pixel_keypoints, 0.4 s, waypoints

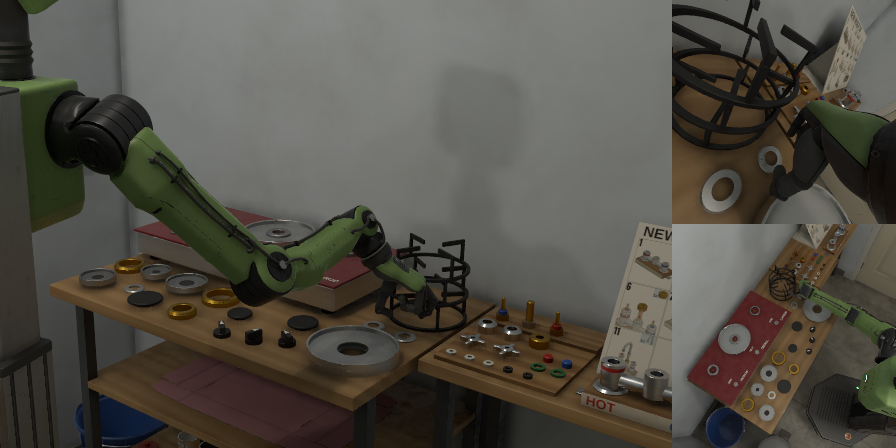R 140 191 1785, -2 95 30, 99 5 -9, 33, tips 15 14 109, 15 80 110, 6 44 74, -10 40 66. Base. Camera 1559, 2 -95 -30

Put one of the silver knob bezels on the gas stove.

R570585509556667507579667510t500502499i500498499m500500499r500500499
